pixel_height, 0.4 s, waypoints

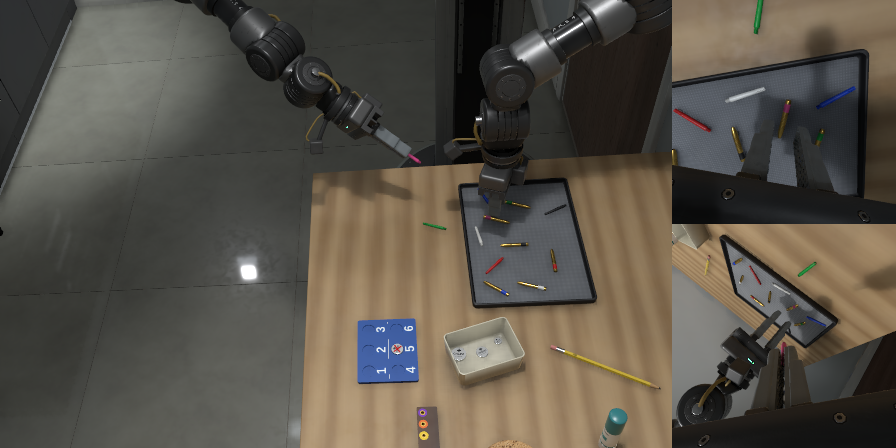R 23 954 991, 76 57 -30, -28 71 65, 4. L 191 1054 934, 0 100 0, 40 0 92, 22. Camera 1106, -8 75 65, 99 10 0

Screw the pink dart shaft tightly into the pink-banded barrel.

R401149152500500500496 L495212028500500500492
